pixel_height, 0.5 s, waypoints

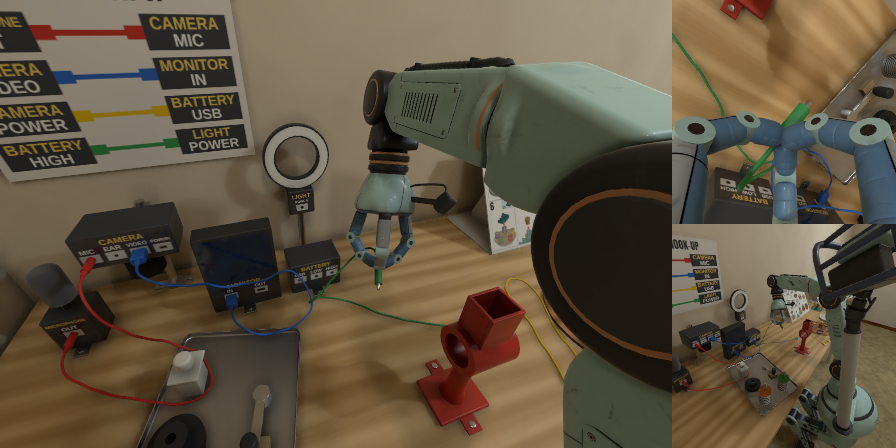R 68 312 333, -6 91 -40, -92 -21 -33, 1, tips 0 -9 133, 5 3 130, -9 6 133. Base. Camera 487, 0 56 83, 100 0 0

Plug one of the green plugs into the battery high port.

R363258185492575504499t500509494i492495494m511492491 B500500500
